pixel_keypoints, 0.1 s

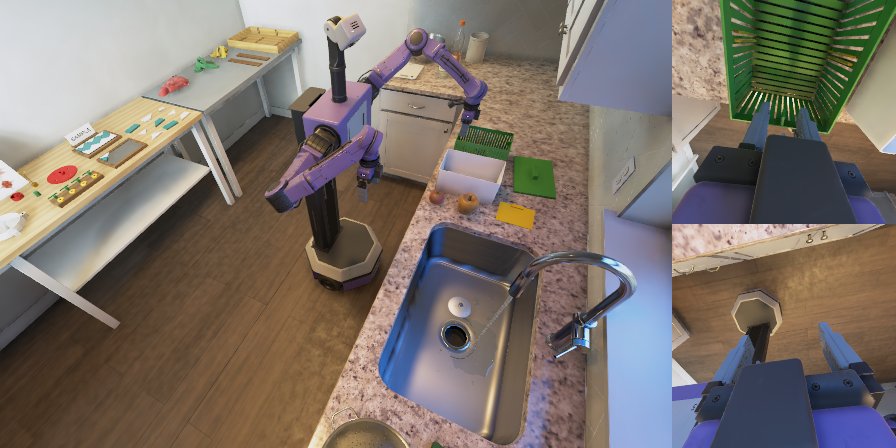R 117 -125 1120, 7 64 77, -45 71 -55, 94. L 619 -448 1503, 7 64 77, -45 70 -55, 40. Base. Camera 1945, -7 -64 -76

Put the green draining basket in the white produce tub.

R532408500 L631331508624370507626360507 B500500500
